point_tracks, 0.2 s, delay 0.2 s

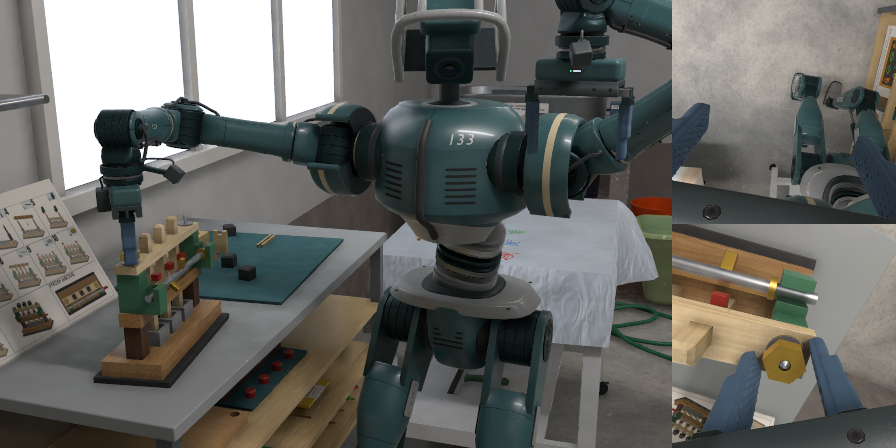R -344 49 1332, 2 97 26, 29 25 -93, 39. L 332 -106 1105, 2 97 26, -87 -11 49, 110. Base. Camera 613, -2 -97 -26
0: (122.6, 181.8, 1.300)
1: (128.1, 247.3, 1.359)
2: (129.9, 257.2, 1.304)
10: (579.6, 58.4, 1.074)
11: (528.5, 143.7, 1.137)
12: (623.6, 149.7, 1.074)
base: (0.000, 0.000, 0.000)

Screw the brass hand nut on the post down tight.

0: (122.8, 181.7, 1.301)
1: (123.0, 250.0, 1.344)
2: (135.2, 254.2, 1.319)
10: (579.8, 58.5, 1.074)
11: (528.6, 143.8, 1.137)
12: (623.7, 149.9, 1.074)
